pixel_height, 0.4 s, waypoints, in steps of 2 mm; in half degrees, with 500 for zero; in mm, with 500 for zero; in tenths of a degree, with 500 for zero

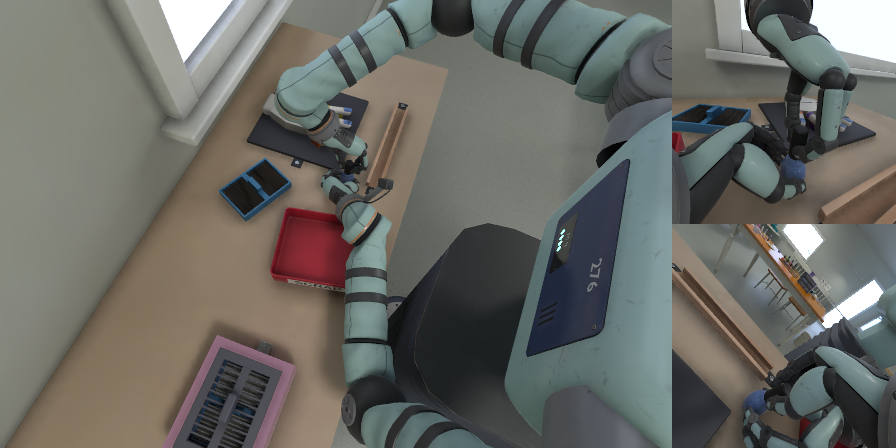R 59 647 446, 3 100 -3, 95 -4 -31, 9, tips 12 26 105, 20 47 106, 5 48 105. L 53 690 442, 32 63 71, 91 -1 -41, 25, tips 13 -18 105, 19 -56 106, 3 -56 105. Base. Camera 1513, 4 90 43, 100 -5 0

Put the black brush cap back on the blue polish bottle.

R349166433503599496491t501519493i499494498m499489494 L344177411500500500485t502470490i498519493m500511496 B500500500
